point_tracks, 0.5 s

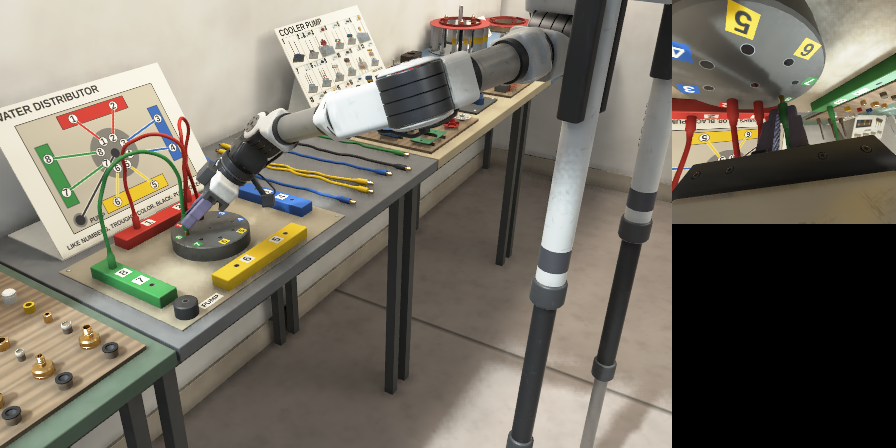R -276 -10 1243, -68 67 28, 10 47 -88, 13. Base. Camera 641, -2 -88 -47
0: (229.2, 173.6, 1.210)
1: (189.4, 213.8, 1.258)
2: (187.7, 221.7, 1.229)
base: (0.000, 0.000, 0.000)

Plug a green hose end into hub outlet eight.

0: (229.6, 179.0, 1.215)
1: (189.6, 220.2, 1.258)
2: (188.6, 225.2, 1.240)
